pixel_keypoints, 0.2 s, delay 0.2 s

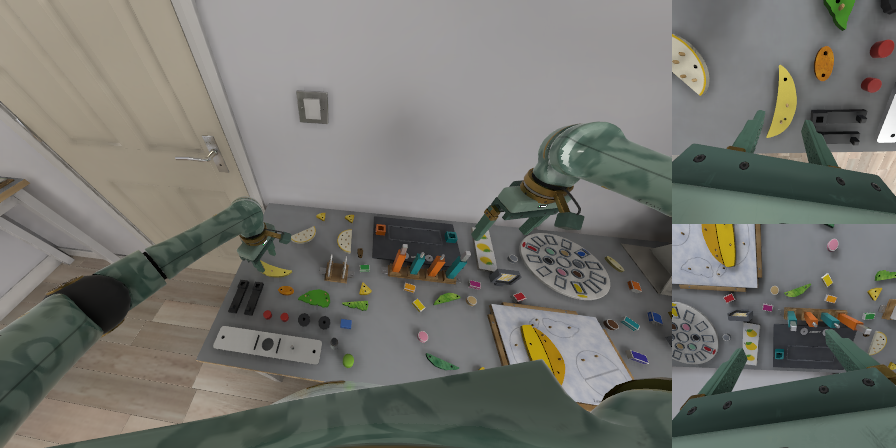R 380 17 512, 0 64 77, -99 11 -9, 110. L -214 112 689, 0 64 77, -37 71 -60, 52. Base. Head -8 50. Camera 667, 0 -64 -77

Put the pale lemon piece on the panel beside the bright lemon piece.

R700451500 L421527527425574524437546523 B500500500
